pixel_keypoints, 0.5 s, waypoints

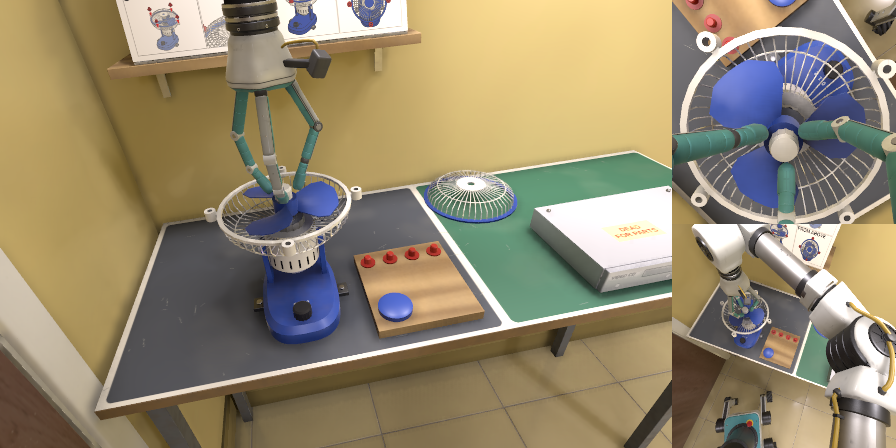R -76 -51 542, 8 82 57, -84 36 -40, 32, tips 0 -22 199, 20 9 199, -18 13 199. Base. Camera 454, -8 -82 -57

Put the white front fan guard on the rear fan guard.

R488288532515390571472431510t500474501i522515501m477511501 B500500500
